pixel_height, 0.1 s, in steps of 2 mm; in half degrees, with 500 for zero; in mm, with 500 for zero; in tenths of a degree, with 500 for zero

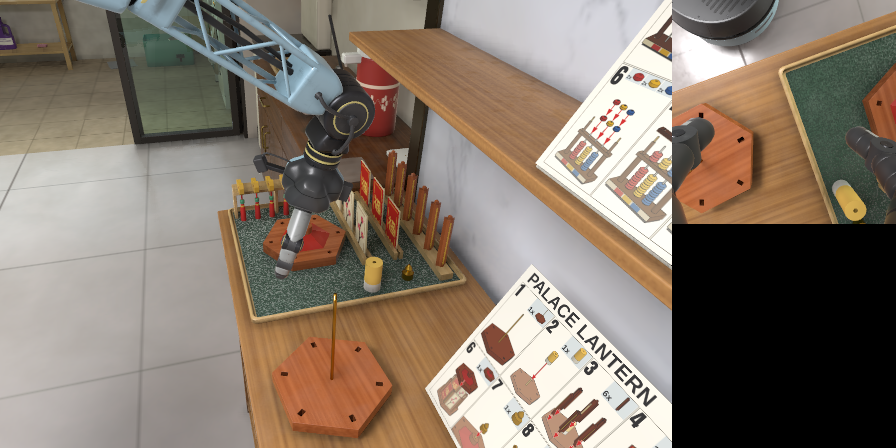R -64 532 719, -29 96 5, 11 -2 99, 115, tips 0 -73 176, 30 125 157, 0 65 178, -30 125 157. Base. Camera 1533, 2 57 82, 100 -3 0

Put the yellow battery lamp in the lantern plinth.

R304248491506537514483t500508499m500489500r500500500 B500500500
